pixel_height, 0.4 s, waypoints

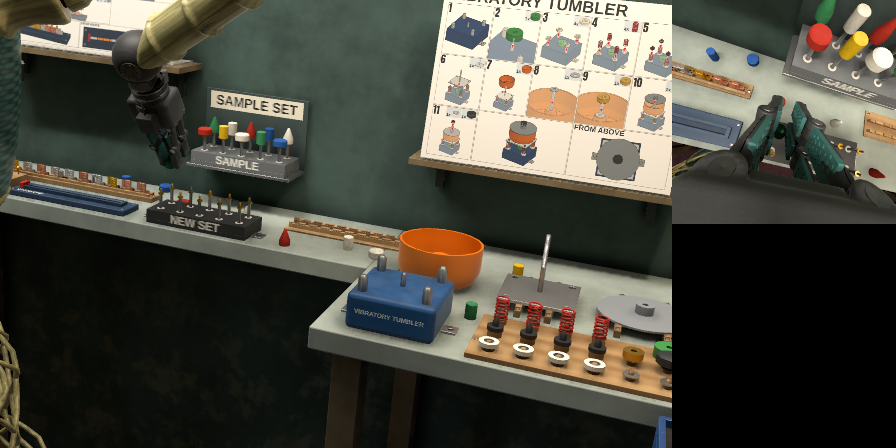R -274 395 1634, 18 82 54, 95 0 -32, 15. Camera 520, 2 30 95, 100 -8 0

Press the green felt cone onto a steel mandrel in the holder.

R173162103500500500485
